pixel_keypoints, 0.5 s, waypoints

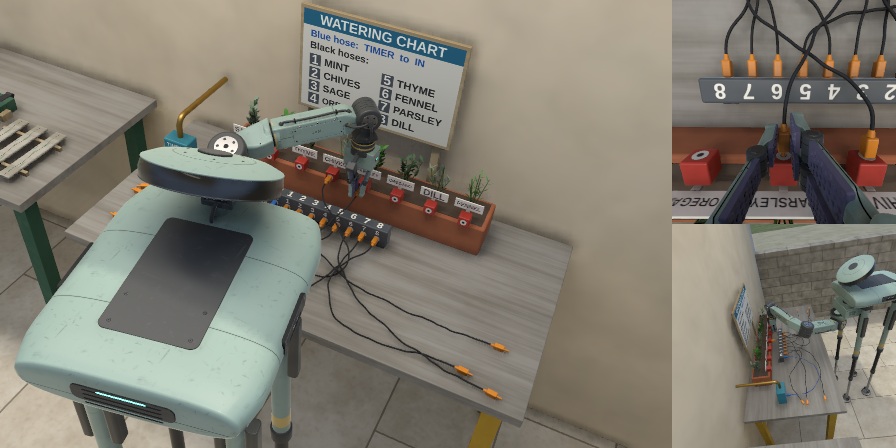R 61 -97 1868, -6 74 67, -91 -33 27, 13. Base. Camera 1320, 6 -74 -67

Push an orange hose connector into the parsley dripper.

R527391505526445506519441504 B500500500
